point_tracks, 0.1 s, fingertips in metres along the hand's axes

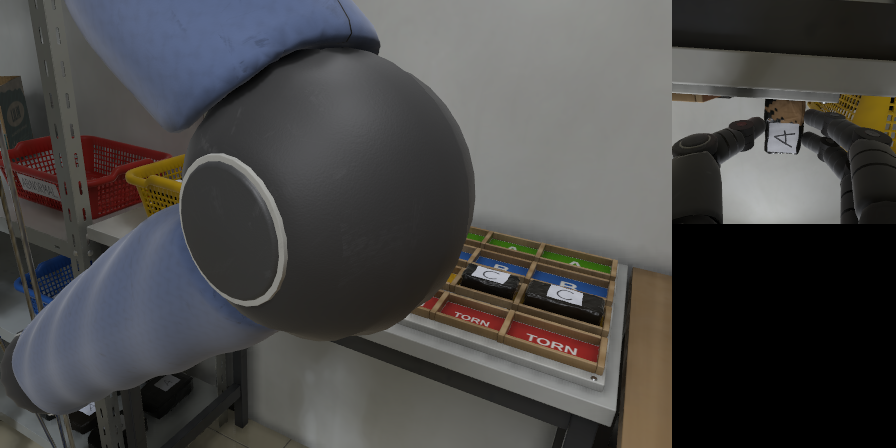R -96 36 805, 49 -31 81, -87 -24 44, 44, tips 0 -34 177, 15 33 178, -15 33 178. Base. Camera 398, 5 -92 -39
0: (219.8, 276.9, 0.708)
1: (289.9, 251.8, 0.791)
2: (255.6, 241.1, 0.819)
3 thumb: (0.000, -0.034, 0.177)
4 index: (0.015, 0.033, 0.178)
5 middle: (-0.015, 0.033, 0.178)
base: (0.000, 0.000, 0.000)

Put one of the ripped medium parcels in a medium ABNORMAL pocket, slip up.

0: (220.4, 267.5, 0.702)
1: (286.5, 242.4, 0.790)
2: (259.9, 234.5, 0.811)
3 thumb: (0.000, -0.027, 0.175)
4 index: (0.015, 0.026, 0.176)
5 middle: (-0.015, 0.027, 0.177)
